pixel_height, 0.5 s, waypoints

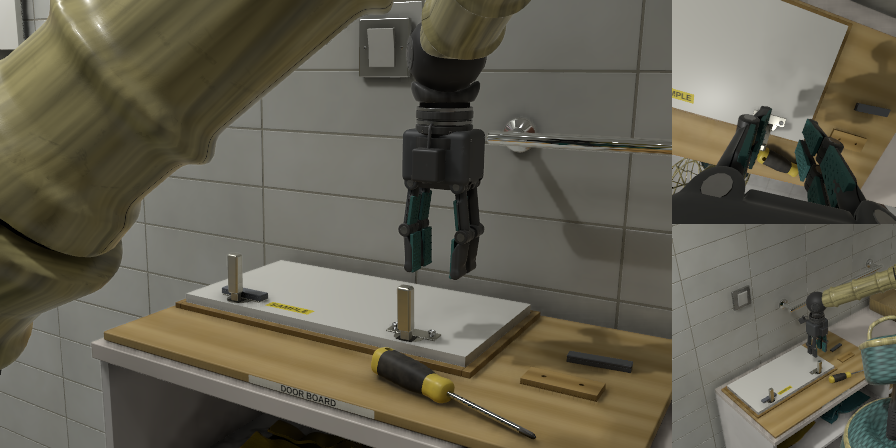R 122 214 829, 1 100 1, 84 0 -54, 44. Camera 344, 0 21 98, 100 0 0

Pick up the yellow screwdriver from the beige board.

R429240158499436500499
